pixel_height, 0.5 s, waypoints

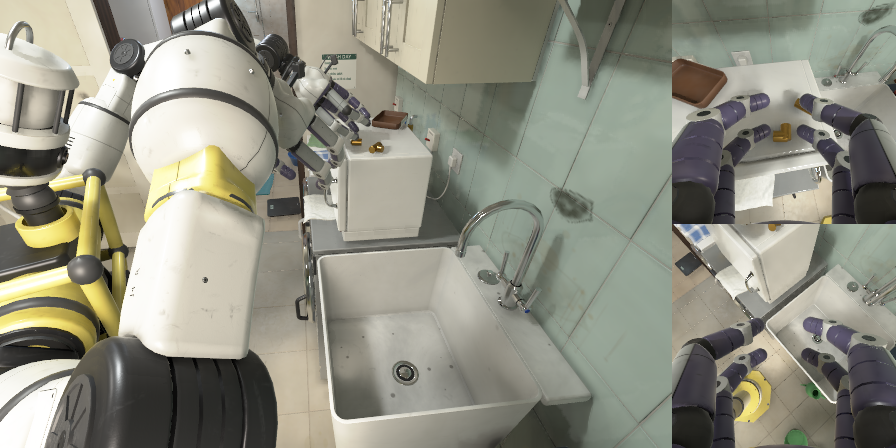R -60 319 695, 32 81 49, 83 0 -56, 61, tips 29 -43 235, 29 44 235, -29 44 234, -29 -44 235. L 73 347 1086, 79 61 -4, -6 0 -100, 47, tips 29 37 234, 29 -36 234, -29 -36 234, -29 36 234. Camera 1059, 0 57 82, 100 0 0

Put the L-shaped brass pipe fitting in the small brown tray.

R309166739500500500501t500500500i500501500m500500500r500499500 L358133679500501500504t500502500i500497501m500497501r500503501
